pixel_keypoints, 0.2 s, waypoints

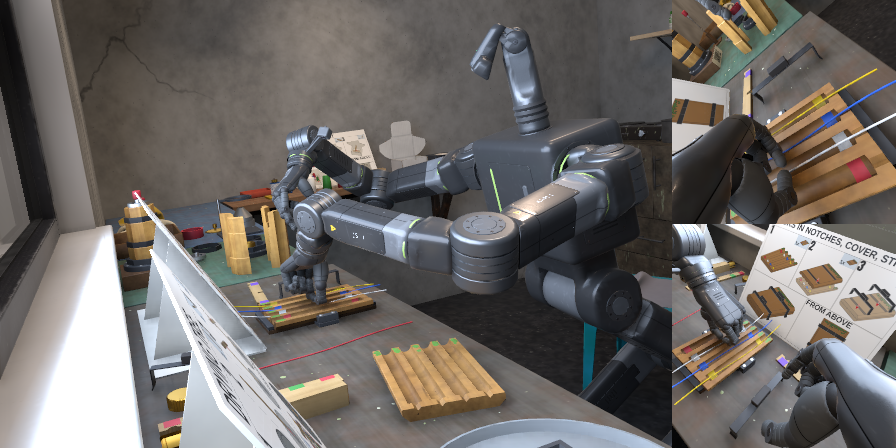R -71 -7 1377, 38 91 -15, -74 21 -64, 35, tips 15 12 124, 15 81 125, 6 43 74, -10 40 66, -21 39 59. L -40 158 1181, 11 98 18, 44 11 -89, 0, tips 18 -37 106, 19 -56 107, 7 -44 68, -10 -41 61, -22 -40 55. Base. Camera 390, -12 -98 -18

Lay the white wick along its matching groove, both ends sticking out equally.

R449423500478490502458498498t500500500i500500500m500500500r500500500l500500500 L472530500482621498476617502t500504501i499495501m500500505r500501505l500501503 B500500500
